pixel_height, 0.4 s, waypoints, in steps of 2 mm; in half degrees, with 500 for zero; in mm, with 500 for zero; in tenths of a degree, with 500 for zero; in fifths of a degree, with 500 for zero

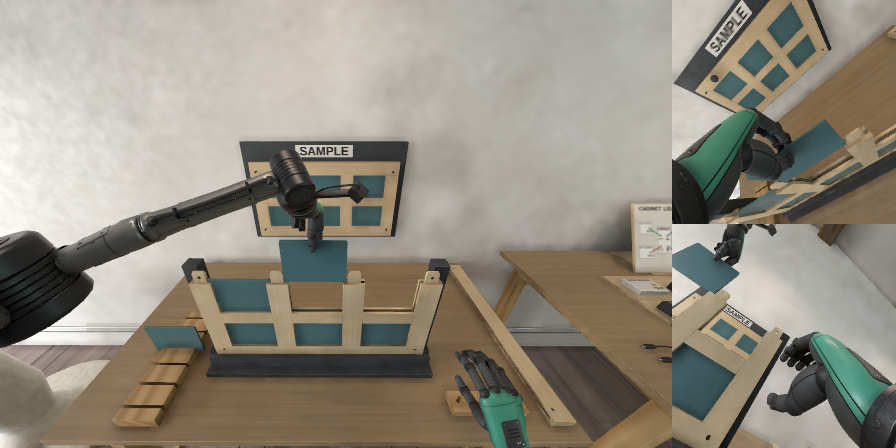R 277 519 282, -12 26 96, -7 -97 25, 51, tips 15 13 125, 21 80 125, 4 80 125, -13 80 122, -27 82 109. L -51 289 434, -4 100 3, -5 3 -100, 2, tips 15 -37 124, 24 -54 125, 7 -54 126, -10 -43 55, -22 -42 51. Base. Head 0 28. Camera 1492, 0 48 88, 100 0 0

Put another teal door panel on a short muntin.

R460369486500500500501t500500499i500500500m500500500r500500500l500500500 L314265570500500500498t501492497i499505499m499505498r500501500l501500501 B500500500
